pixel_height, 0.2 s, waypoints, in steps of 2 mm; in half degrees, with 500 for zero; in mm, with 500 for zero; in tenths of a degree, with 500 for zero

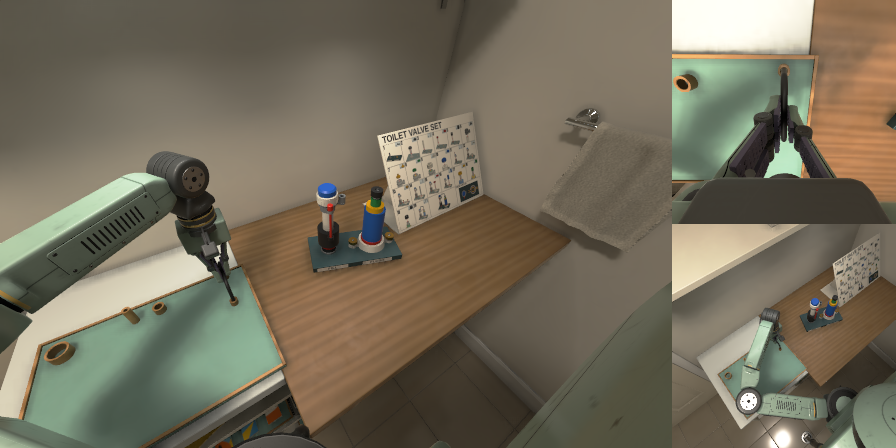R -263 460 382, 0 100 0, 85 0 52, 6. Base. Camera 1342, 0 64 76, 100 0 0

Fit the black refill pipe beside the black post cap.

R219260454500499500499
